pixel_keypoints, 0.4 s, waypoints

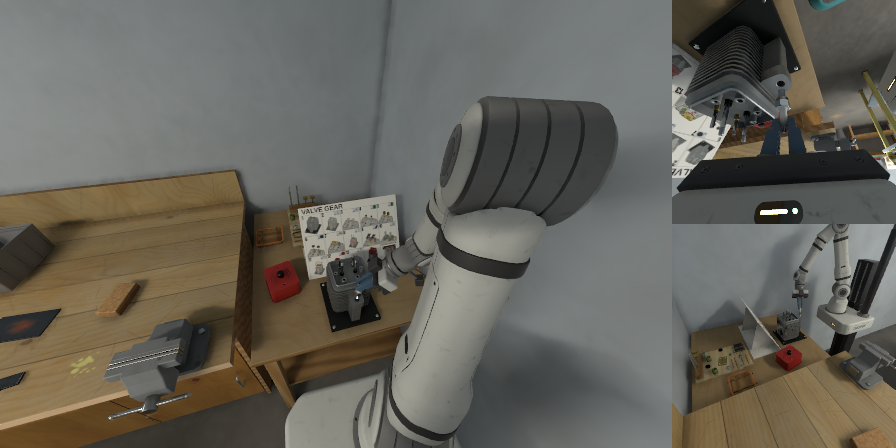R 73 182 669, -62 55 56, -12 64 -76, 10. Base. Camera 785, 0 -77 -64

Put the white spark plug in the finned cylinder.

R553563507522585500522594511 B500500500
